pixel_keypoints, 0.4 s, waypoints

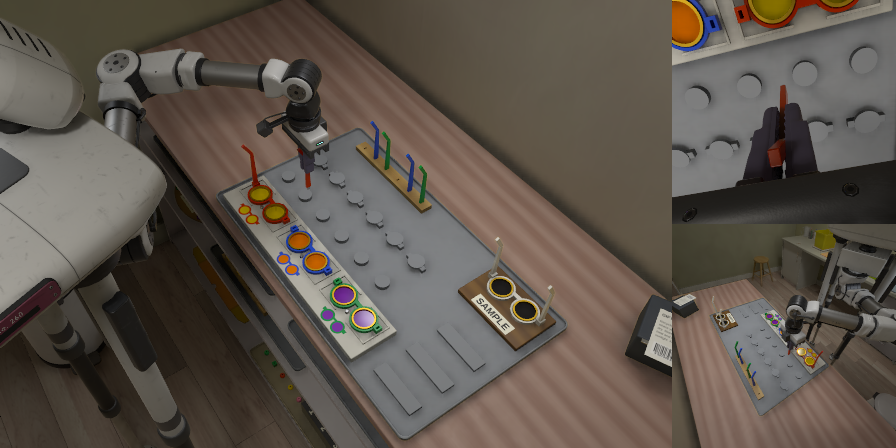R -62 -127 1421, 1 65 76, -56 -63 54, 5. Base. Camera 1134, -1 -65 -76

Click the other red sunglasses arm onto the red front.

R444384475450450477445442475 B500500500
